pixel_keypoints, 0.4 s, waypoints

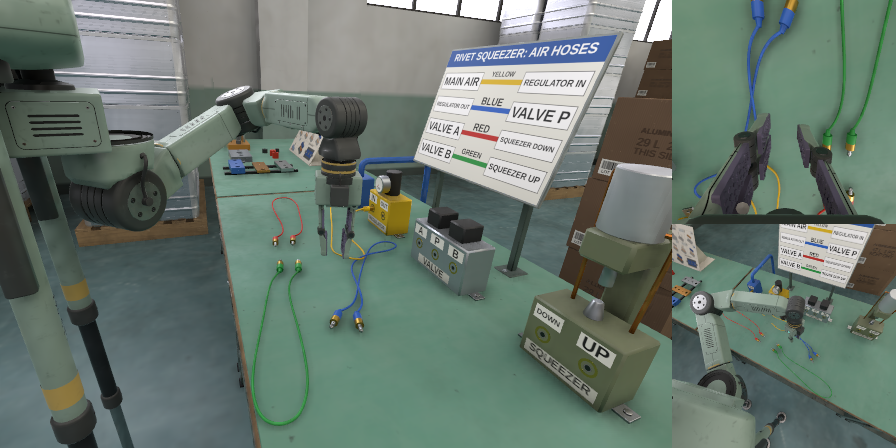R -3 43 684, -5 92 38, -100 -1 -10, 30. Base. Camera 382, 4 -92 -38

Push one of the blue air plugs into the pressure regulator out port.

R501445500 B486434500
